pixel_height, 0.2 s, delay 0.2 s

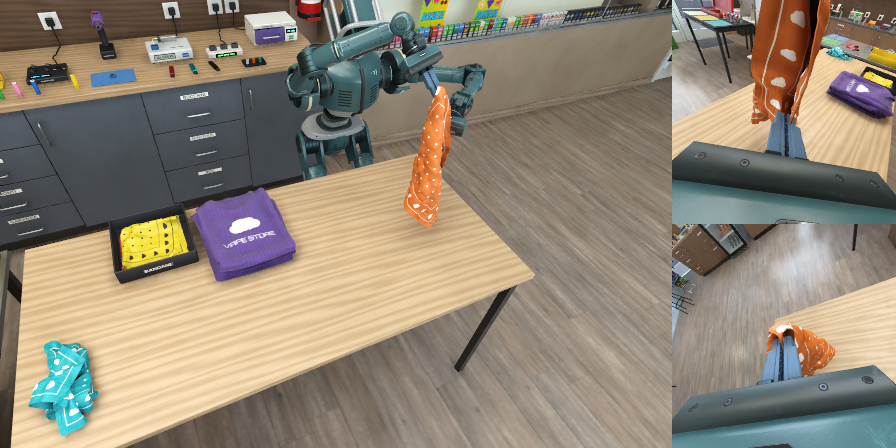R 322 558 1090, 52 66 -55, -84 29 -45, 3. L 402 801 1181, -45 39 -80, -85 9 52, 2. Base. Camera 1102, 4 72 70, 100 -6 0

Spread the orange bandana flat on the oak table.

R418092534514520494497 L440134323513506485498 B500500500
